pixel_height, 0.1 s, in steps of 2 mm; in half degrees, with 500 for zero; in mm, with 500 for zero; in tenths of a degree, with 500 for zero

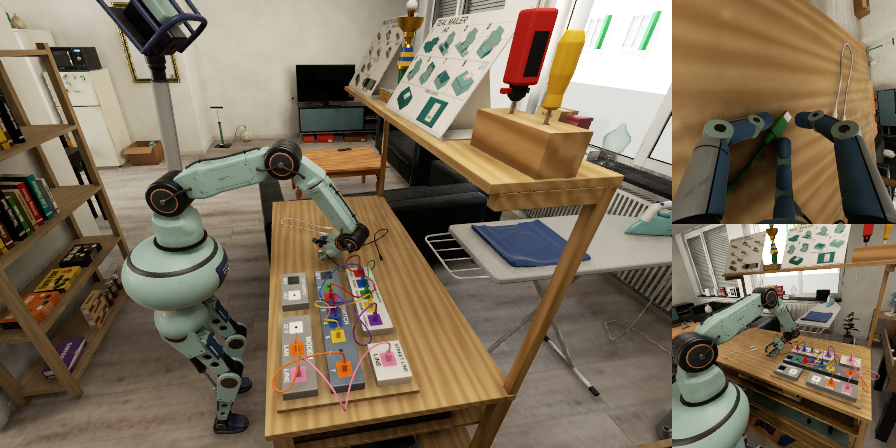R -47 734 1052, -47 66 60, 48 -38 79, 30, tips 0 -23 146, 20 11 147, -20 12 147. Base. Camera 1580, 0 50 87, 100 0 0

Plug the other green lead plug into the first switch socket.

R323251420500500500501t500499501i500500500m500500500 B500500500
